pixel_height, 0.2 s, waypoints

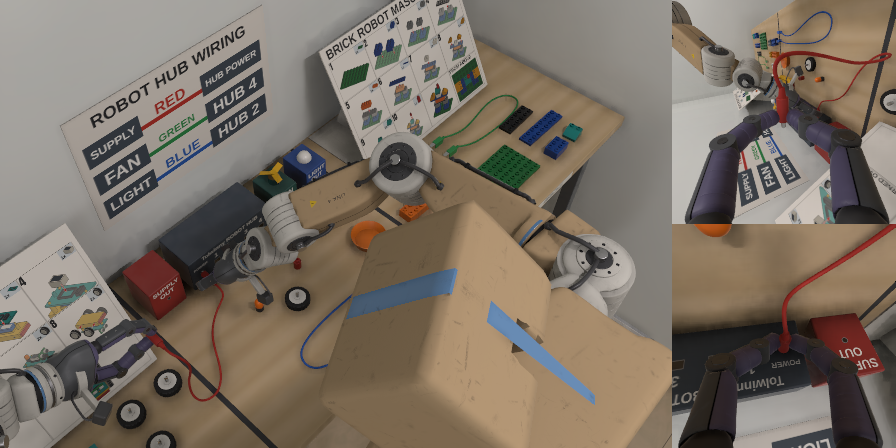R -238 1108 748, -56 79 27, -64 -20 -74, 5, tips 0 -11 145, 0 11 146. L -279 911 510, 62 41 67, -31 91 -28, 6, tips 0 11 146, 0 -12 146. Base. Camera 1152, 0 78 62, 100 1 0

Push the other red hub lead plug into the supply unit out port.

R208274046500501501495t500522488i500464477 L145337241500500500494t500490496i500514494 B500500500
